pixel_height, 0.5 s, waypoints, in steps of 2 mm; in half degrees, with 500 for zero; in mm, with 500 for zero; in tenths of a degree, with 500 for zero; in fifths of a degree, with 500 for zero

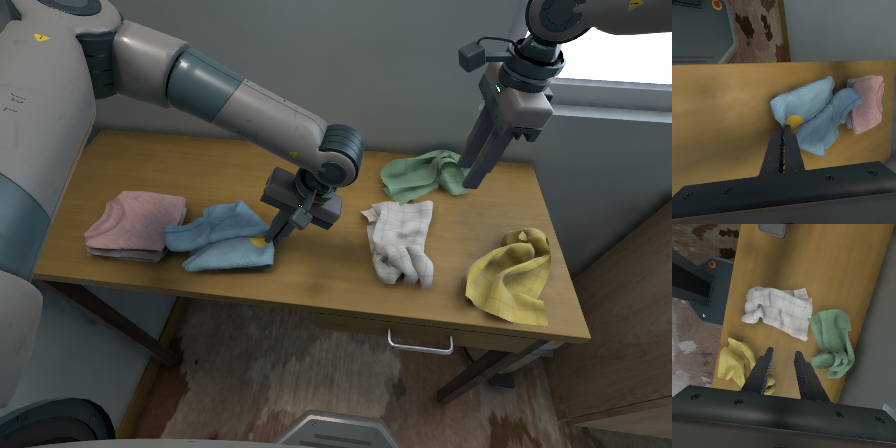R 228 396 412, -9 100 1, 3 -1 100, 39. L -127 543 378, -50 87 6, -86 -50 11, 4. Base. Head 7 53. Camera 1413, 0 80 60, 100 0 0

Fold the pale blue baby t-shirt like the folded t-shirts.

R468170508 L283237434500500500496 B500500500 E500500
